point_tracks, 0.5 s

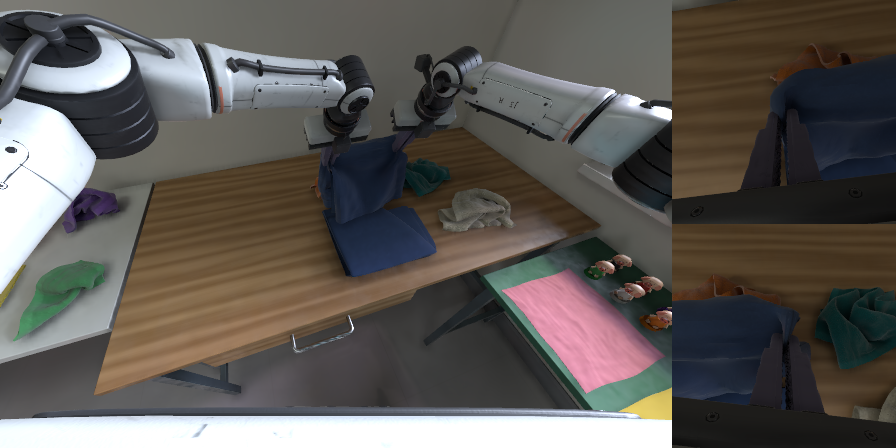R 178 -222 640, -11 14 98, 99 -9 12, 5. L -21 -173 598, -17 16 97, 95 -24 20, 7. Base. Head 0 50. Camera 1360, 0 -64 -77
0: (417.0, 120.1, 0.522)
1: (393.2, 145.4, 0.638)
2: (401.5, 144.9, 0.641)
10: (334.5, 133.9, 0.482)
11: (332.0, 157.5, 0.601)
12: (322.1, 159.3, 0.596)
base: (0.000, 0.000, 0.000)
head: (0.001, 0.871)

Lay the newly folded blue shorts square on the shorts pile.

0: (426.6, 138.7, 0.510)
1: (401.8, 160.5, 0.627)
2: (408.6, 160.1, 0.629)
10: (340.2, 154.9, 0.469)
11: (335.8, 174.2, 0.588)
12: (326.0, 176.2, 0.583)
